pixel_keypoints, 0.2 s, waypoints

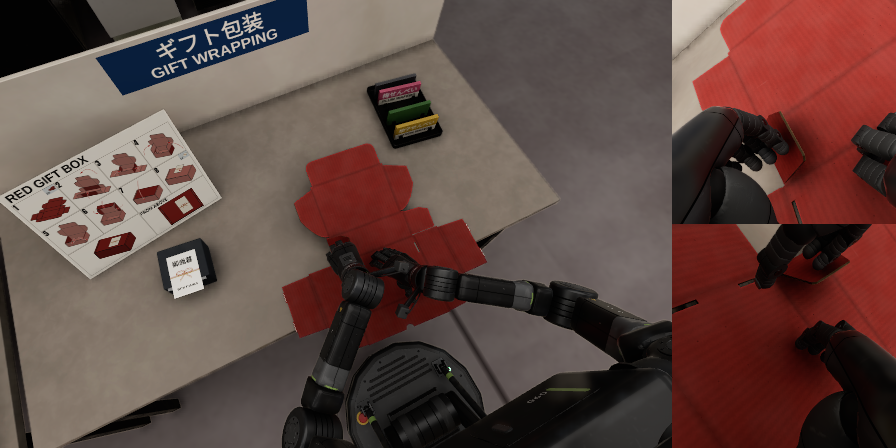R 158 160 1044, 5 44 90, -69 -63 35, 96, tips 15 -24 115, 21 122 112, 4 125 111, -13 125 109, -30 121 88. L 40 110 1011, 4 36 93, 36 87 -35, 65, tips 15 -8 124, 21 -88 125, 4 -87 125, -12 -87 122, -28 -88 109. Base. Camera 1818, 1 -39 -92

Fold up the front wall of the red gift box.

R561555495576585508536563489t500502503i500492507m500491509r500488509l502489510 L520583462524610476513570466t500494500i500504500m500502500r500503500l500503500 B500500500
